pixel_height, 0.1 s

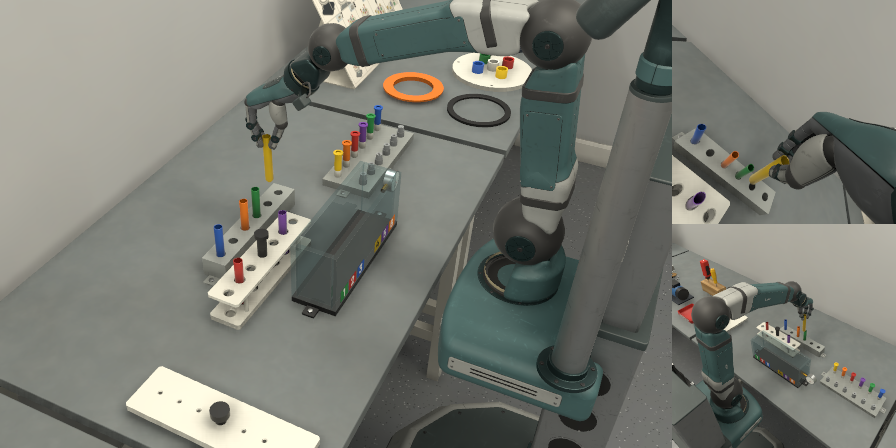R -114 720 1165, -3 100 2, -90 -4 43, 6, tips 15 35 124, 21 56 126, 4 56 125. Base. Camera 938, 1 62 79, 100 -2 0

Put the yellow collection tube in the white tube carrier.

R268156218499488499494t502514496i499490496m500497498
